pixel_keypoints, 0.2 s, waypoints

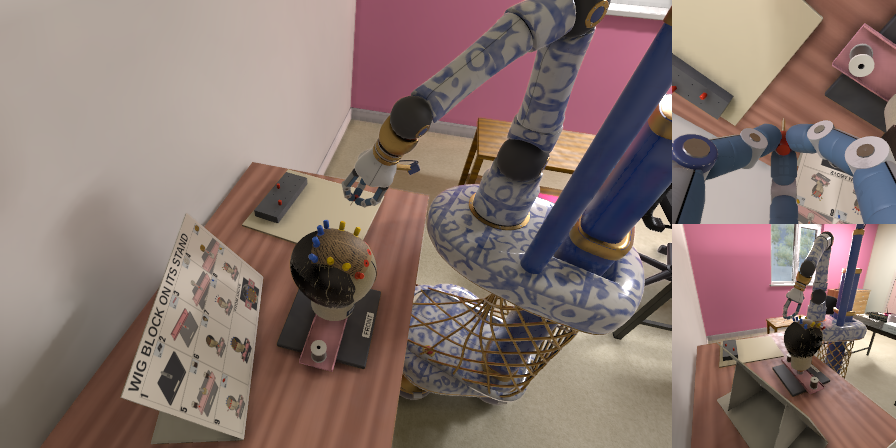R 48 -64 853, -34 50 80, -29 75 -60, 5, tips 0 -11 145, 9 5 145, -9 5 146. Base. Camera 823, 2 -70 -71

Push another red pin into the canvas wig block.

R558415437532455447528471442t500519488i477486482m524487482 B500500500
